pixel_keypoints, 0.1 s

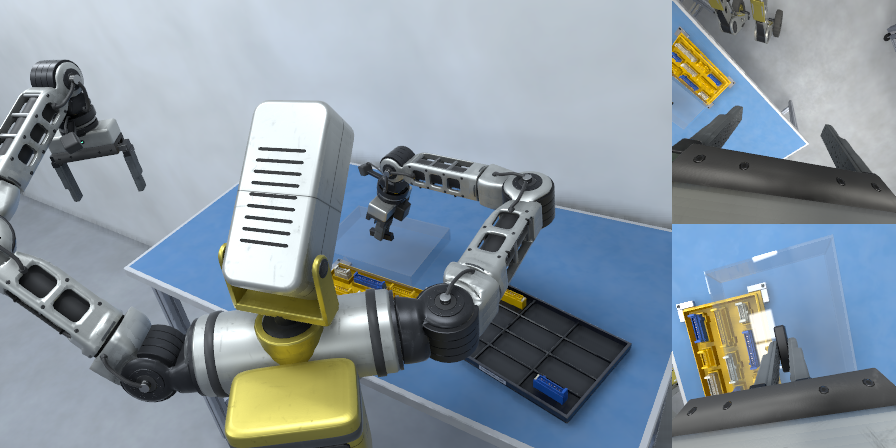R 106 18 1359, -11 68 73, 57 -56 60, 13. L -412 -64 1062, 17 80 57, -99 15 8, 110. Base. Camera 927, -17 -80 -57

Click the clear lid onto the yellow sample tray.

R539479468528539473532531467 L245357500
